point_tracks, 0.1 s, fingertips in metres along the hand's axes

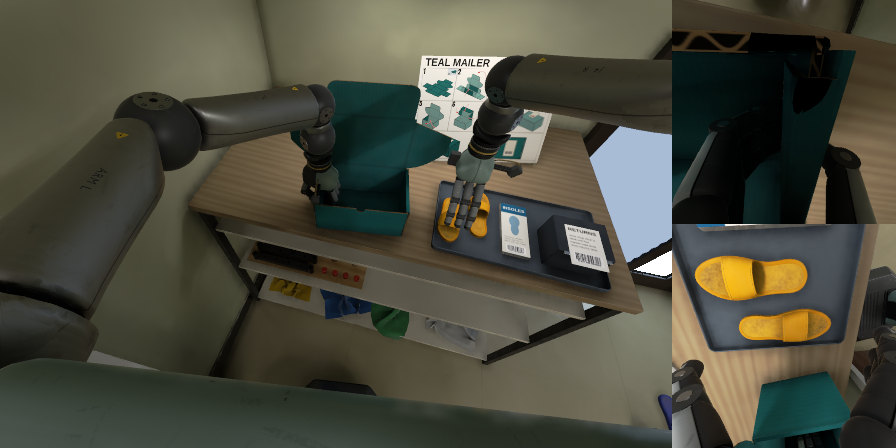R 314 -69 729, -1 61 79, -27 76 -59, 126, tips 0 -97 130, 23 96 133, 0 96 132, -23 96 133. L -40 -69 815, 0 52 85, -98 -15 9, 8, tips 0 16 144, 23 -11 144, 0 -10 144, -23 -9 144. Base. Head 6 54. Camera 1482, 0 -58 -82
0: (475.3, 159.7, 0.634)
1: (457.2, 177.4, 0.772)
2: (456.0, 217.5, 0.686)
3 thumb: (0.000, -0.097, 0.130)
4 index: (0.023, 0.096, 0.133)
5 middle: (0.000, 0.096, 0.132)
6 ring: (-0.023, 0.096, 0.133)
10: (319.1, 170.9, 0.713)
11: (316.3, 198.4, 0.816)
12: (325.8, 199.8, 0.814)
13 thumb: (0.000, 0.016, 0.144)
14 index: (0.023, -0.011, 0.144)
15 middle: (0.000, -0.010, 0.144)
16 ring: (-0.023, -0.009, 0.144)
base: (0.000, 0.000, 0.000)
head: (0.100, 0.951)

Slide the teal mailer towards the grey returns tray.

0: (475.5, 159.7, 0.634)
1: (457.4, 177.4, 0.772)
2: (456.1, 217.6, 0.686)
3 thumb: (0.000, -0.098, 0.129)
4 index: (0.023, 0.097, 0.133)
5 middle: (0.000, 0.096, 0.133)
6 ring: (-0.023, 0.097, 0.133)
10: (316.3, 164.2, 0.694)
11: (313.6, 193.4, 0.798)
12: (328.0, 194.8, 0.793)
13 thumb: (0.000, 0.024, 0.144)
14 index: (0.023, -0.020, 0.145)
15 middle: (0.000, -0.020, 0.145)
16 ring: (-0.023, -0.019, 0.145)
head: (0.098, 0.950)
